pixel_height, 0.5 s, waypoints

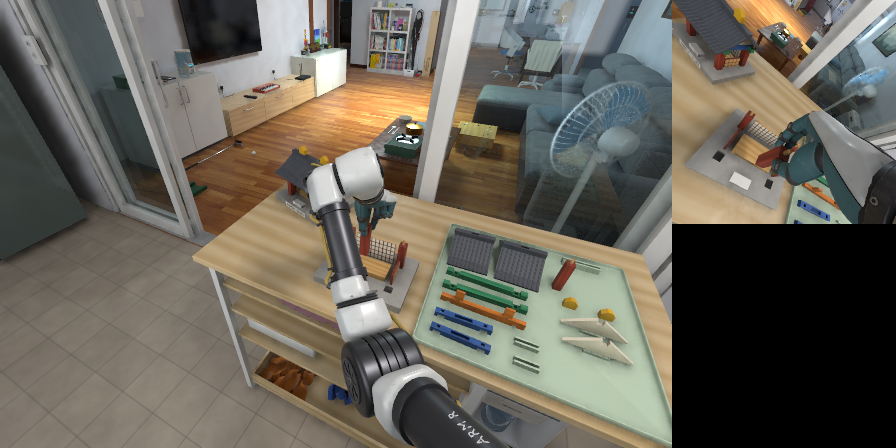R 76 442 577, 0 100 0, 44 0 90, 16, tips 16 31 124, 24 61 125, 6 62 125, -10 42 56, -22 42 51. Base. Camera 630, 0 60 80, 100 -1 0

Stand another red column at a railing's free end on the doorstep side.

R336235139501501500485t500511497i499493498m499496499r500501500l501499501 B500500500
